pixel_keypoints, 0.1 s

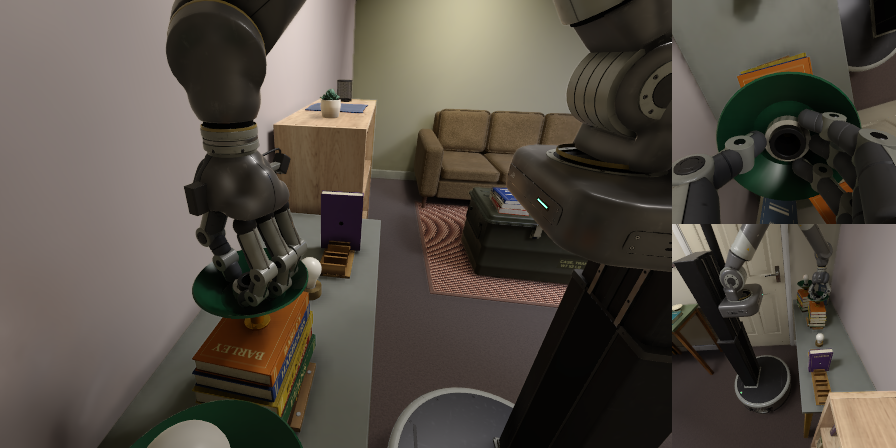R -120 72 439, -2 89 46, 87 24 -43, 46, tips 0 -32 175, 30 24 175, 0 38 178, -30 22 175. Base. Camera 510, 2 -89 -46

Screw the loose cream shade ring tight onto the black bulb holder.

R404458504406565511423592495t500523492i500494499m500476495r500497499 B500500500
